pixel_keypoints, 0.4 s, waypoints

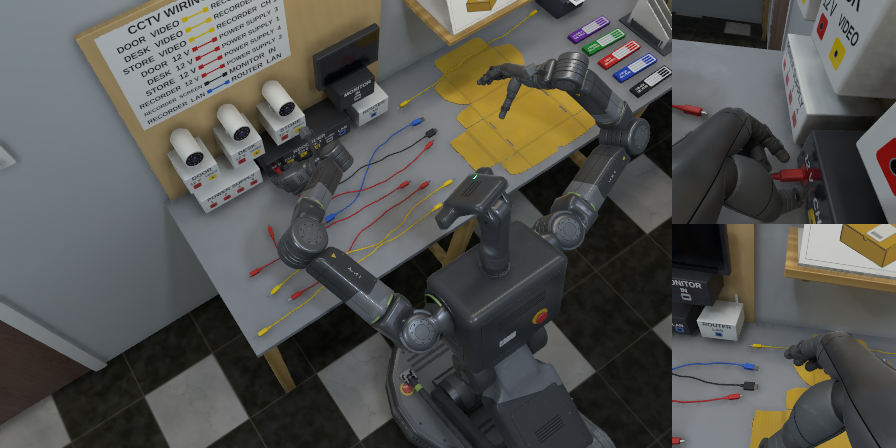R 408 -330 1486, -42 54 73, -33 -84 43, 96, tips 15 -12 123, 21 106 124, 4 106 125, -13 107 122, -28 104 102. L -159 -148 1648, -40 -18 90, 71 -68 18, 16, tips 16 -25 125, 15 -68 125, 6 -44 74, -10 -40 66, -21 -39 59. Base. Camera 2246, -3 -45 -89

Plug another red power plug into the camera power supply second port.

R684259500 L464481453466461459451468460t500501500i500500500m500500500r500500500l500500500 B499502500
